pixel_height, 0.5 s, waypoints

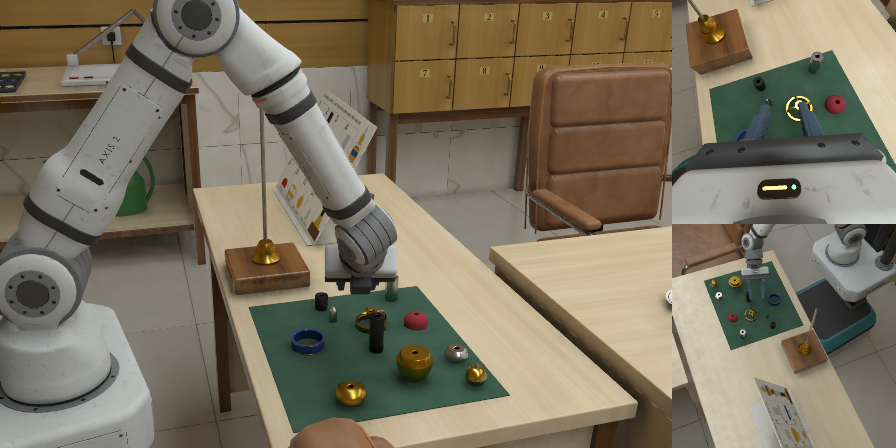R 41 548 1090, -2 70 71, 100 0 3, 41. Camera 651, 0 37 93, 100 -1 0

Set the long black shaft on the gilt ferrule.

R377295103500519500500
